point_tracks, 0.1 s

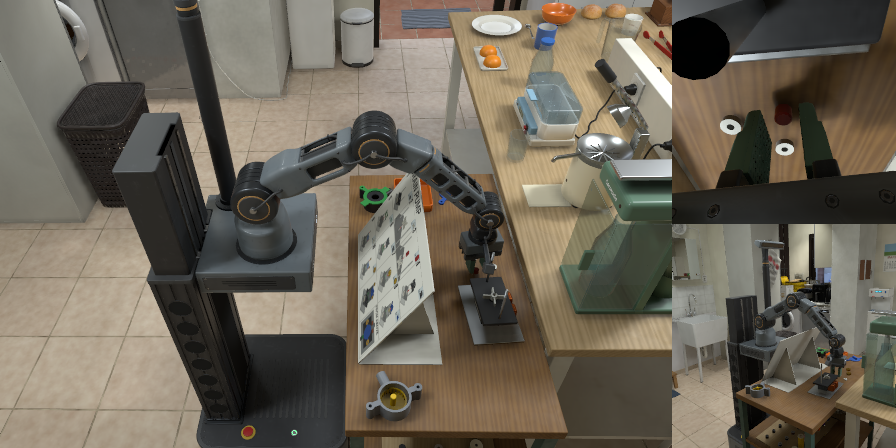R 370 105 1400, 5 73 69, -99 14 -7, 27. Base. Camera 1964, -4 -73 -69
0: (482.4, 230.4, 1.318)
1: (484.6, 261.9, 1.402)
2: (467.3, 264.5, 1.398)
base: (0.000, 0.000, 0.000)

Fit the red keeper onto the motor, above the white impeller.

0: (481.8, 234.3, 1.327)
1: (484.0, 265.4, 1.411)
2: (466.9, 268.0, 1.407)
